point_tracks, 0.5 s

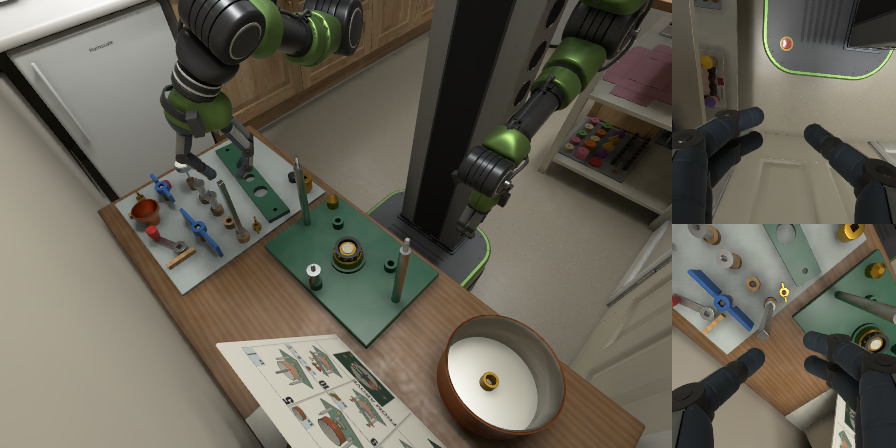R -182 -90 598, 8 60 79, 98 -18 3, 32, tips 0 -25 145, 12 24 147, -12 24 146. L 327 0 860, 4 60 80, 72 -57 40, 34, tips 0 26 146, 12 -25 147, -12 -25 147. Base. Camera 1429, -4 -60 -80
0: (195.9, 105.0, 0.503)
1: (208.1, 170.7, 0.597)
2: (239.8, 165.2, 0.599)
3: (0.000, -0.025, 0.145)
4: (0.012, 0.024, 0.147)
5: (-0.012, 0.024, 0.146)
10: (488.5, 188.7, 0.765)
11: (479.7, 216.6, 0.871)
12: (466.9, 229.8, 0.850)
13: (0.000, 0.026, 0.146)
14: (0.012, -0.025, 0.147)
15: (-0.012, -0.025, 0.147)
base: (0.000, 0.000, 0.000)

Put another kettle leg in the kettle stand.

0: (168.3, 110.1, 0.599)
1: (180.0, 165.5, 0.693)
2: (208.1, 161.7, 0.696)
4: (0.012, 0.025, 0.146)
5: (-0.012, 0.025, 0.146)
10: (488.4, 188.6, 0.765)
11: (479.7, 216.5, 0.871)
12: (466.8, 229.7, 0.850)
